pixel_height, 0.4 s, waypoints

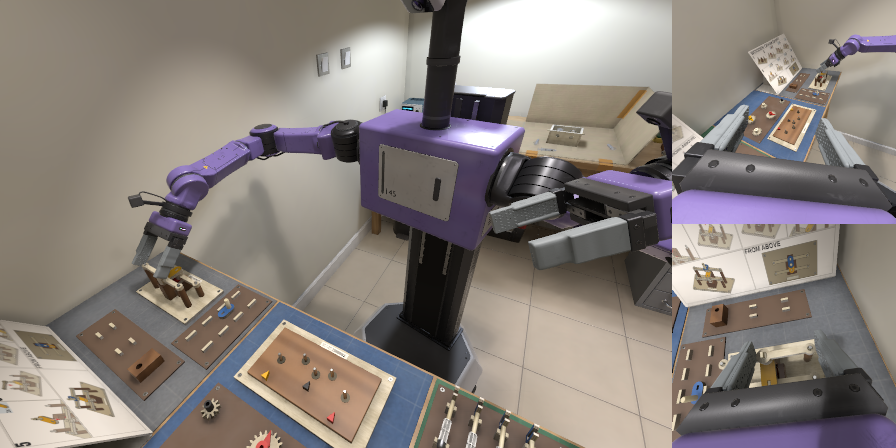R -463 448 516, -40 66 -63, -85 0 53, 81. L 191 211 266, -95 32 0, 10 29 95, 94. Base. Camera 537, -4 57 82, 100 7 0

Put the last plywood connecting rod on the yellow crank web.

R150266087500500500512 L520233326 B500500500
